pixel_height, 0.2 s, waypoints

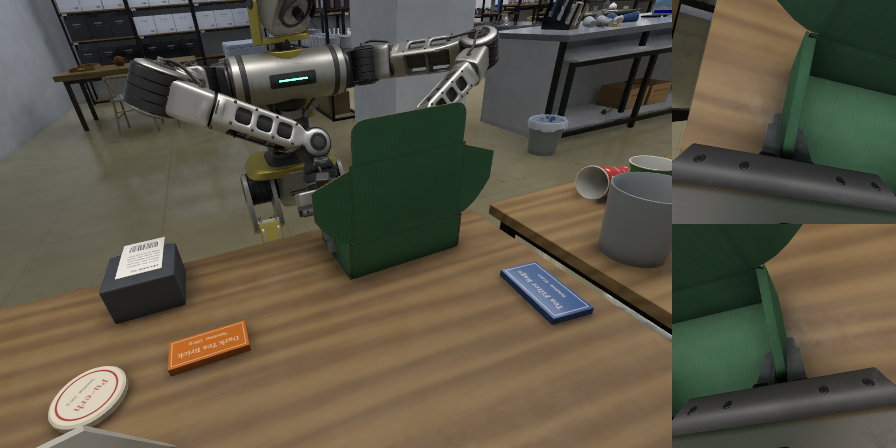R -31 416 612, 16 90 -41, -93 0 -37, 9. L 190 426 700, 16 91 -38, -93 1 -36, 9. Base. Camera 448, -4 51 86, 100 8 0

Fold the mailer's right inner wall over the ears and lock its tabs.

R335250020501499499499 L433221020500500499491 B501500500
